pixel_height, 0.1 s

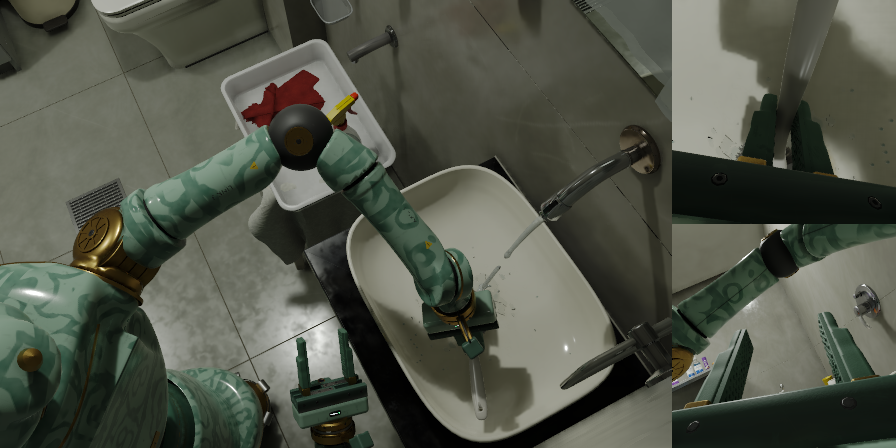R -98 970 246, -6 -58 81, 92 27 27, 55. L 144 1107 273, 29 92 -25, -96 28 -8, 14. Camera 1206, -7 91 41, 100 8 0

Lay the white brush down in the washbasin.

R322341237500500500500 L474346079502499499487
